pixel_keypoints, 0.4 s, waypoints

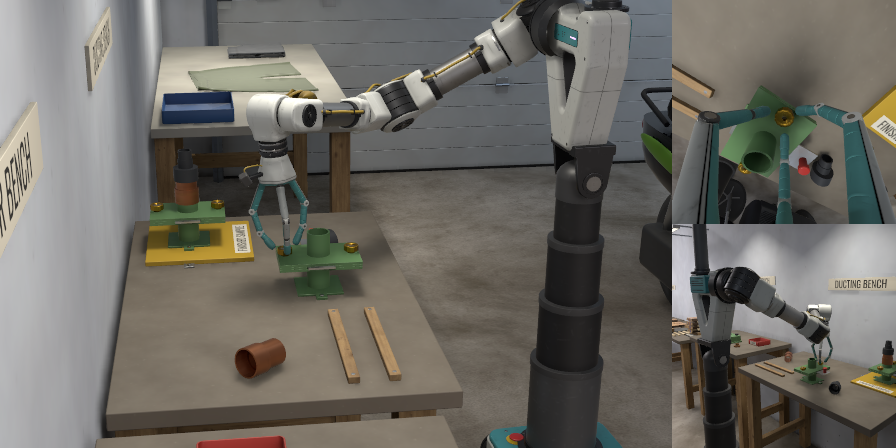R -110 44 2236, 9 94 34, -20 -32 93, 46, tips 0 -30 199, 25 12 199, -25 16 199. Camera 1707, 0 -94 -33

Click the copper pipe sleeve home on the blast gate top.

R448439480463529474435517477t500489501i511508500m488505501
